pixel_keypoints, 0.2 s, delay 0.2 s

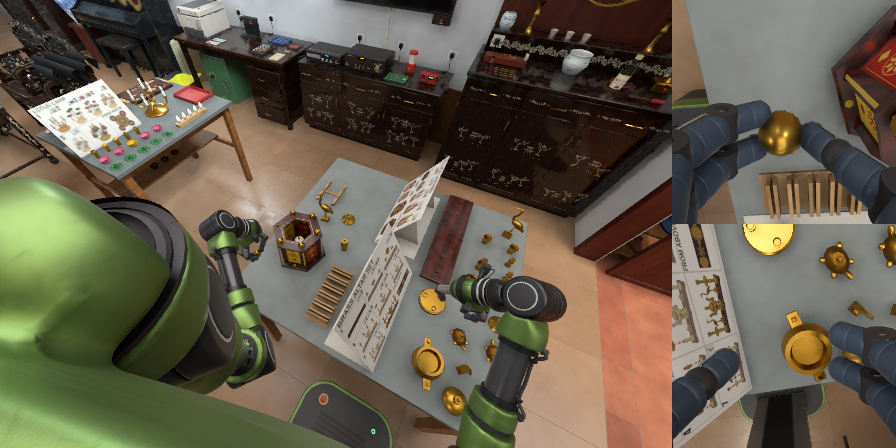R 315 212 685, 10 48 87, 84 43 -34, 53, tips 0 -36 145, 12 35 146, -12 34 146. L -280 100 932, 1 61 79, 61 -63 48, 16, tips 0 17 145, 12 -16 147, -12 -16 147. Base. Head 28 53. Camera 1820, 0 -60 -80

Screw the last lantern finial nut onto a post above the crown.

R635601500604607502634631498i500500500m500500500 L426466565435495556431501562t500491497i500508497m500508497 B500500500 E500500
